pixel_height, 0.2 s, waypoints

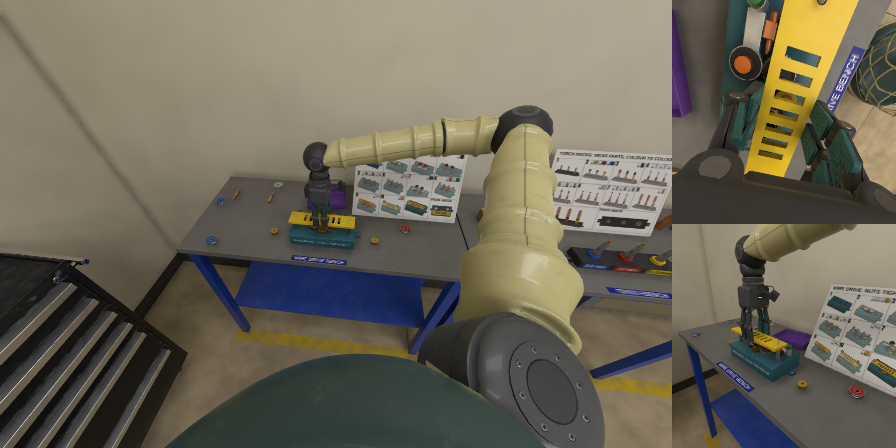R -50 583 616, 0 100 -1, -13 0 -99, 54. Base. Head -35 45. Camera 701, 0 71 71, 100 0 0

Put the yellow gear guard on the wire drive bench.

R321213135500500500490 B500500500
